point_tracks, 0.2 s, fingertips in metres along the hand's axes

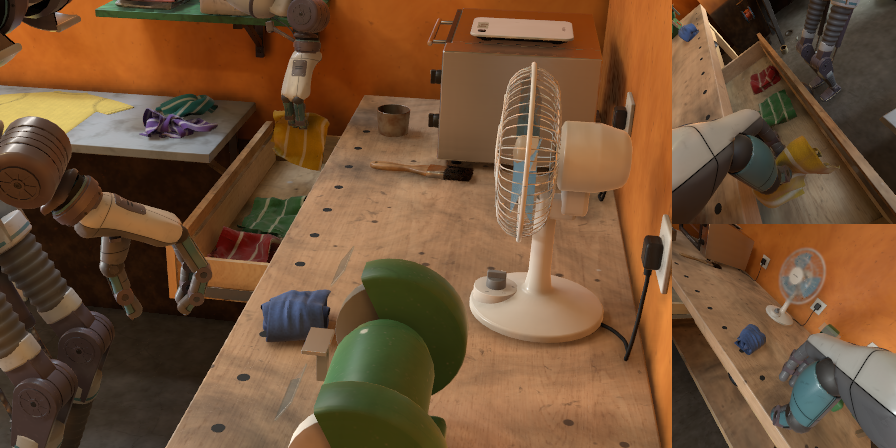R -232 98 1246, 8 90 44, 97 -18 19, 43, tips 21 26 153, 30 90 155, 6 90 155. L -90 -258 2339, 7 67 74, 17 -73 66, 0, tips 22 -51 152, 29 -71 154, 6 -68 153. Base. Camera 1614, 1 -91 -42
0: (141.9, 215.4, 1.194)
1: (132.6, 303.0, 1.240)
2: (181.3, 293.7, 1.252)
3 thumb: (0.021, 0.026, 0.153)
4 index: (0.030, 0.090, 0.155)
5 middle: (0.006, 0.090, 0.155)
10: (293.3, 78.7, 2.250)
11: (299.0, 114.6, 2.345)
12: (297.4, 120.0, 2.332)
13 thumb: (0.022, -0.051, 0.152)
14 index: (0.029, -0.071, 0.154)
15 middle: (0.006, -0.068, 0.153)
base: (0.000, 0.000, 0.000)

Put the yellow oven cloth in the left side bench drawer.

0: (142.1, 215.5, 1.194)
1: (132.6, 303.1, 1.240)
2: (181.6, 293.8, 1.252)
3 thumb: (0.021, 0.027, 0.153)
10: (294.2, 83.9, 2.265)
11: (300.0, 119.1, 2.360)
12: (298.4, 124.5, 2.347)
13 thumb: (0.023, -0.060, 0.149)
14 index: (0.029, -0.063, 0.151)
15 middle: (0.006, -0.068, 0.152)
